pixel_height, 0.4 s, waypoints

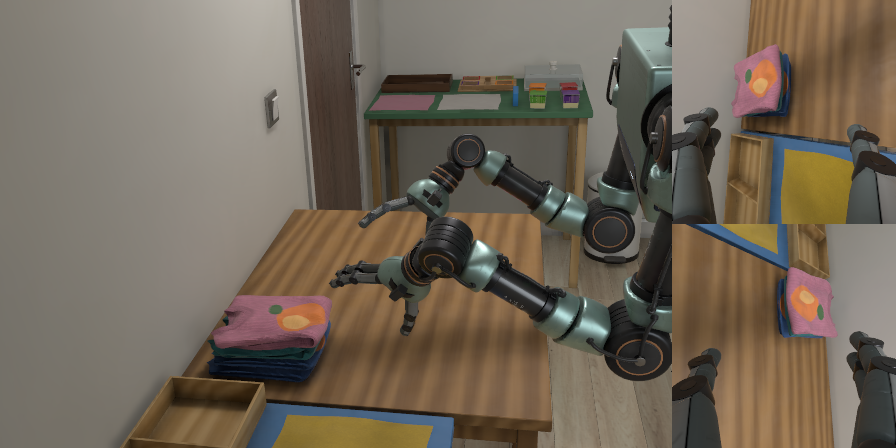R 73 659 1414, -66 69 -30, -74 -65 16, 126, tips 0 -75 146, 12 74 146, -12 74 146. L 20 660 1177, -47 69 55, 75 65 -16, 126, tips 0 75 146, 12 -74 146, -12 -74 146. Base. Camera 861, -3 39 92, 100 7 0

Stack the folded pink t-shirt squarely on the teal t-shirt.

R393243202500500500499t500500500i500500500m500500500 L373302202500500500500t500500500i500500500m500500500 B500500500
